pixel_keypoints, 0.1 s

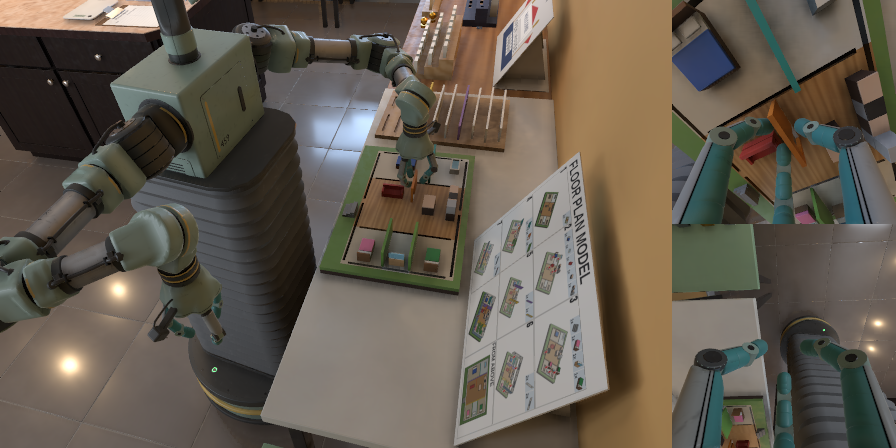R -227 181 864, 7 71 71, -68 -48 55, 44, tips 0 -30 147, 26 15 147, -26 15 147. L 209 -123 1321, 9 71 70, 96 12 -24, 28, tips 0 22 147, 19 -11 146, -19 -11 146. Base. Camera 928, -8 -71 -70

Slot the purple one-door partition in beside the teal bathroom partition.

R351589500382670498360635502t500500500i500500500m500500500 L578365493584422494569420493t500499499i500500500m501500500 B500500500
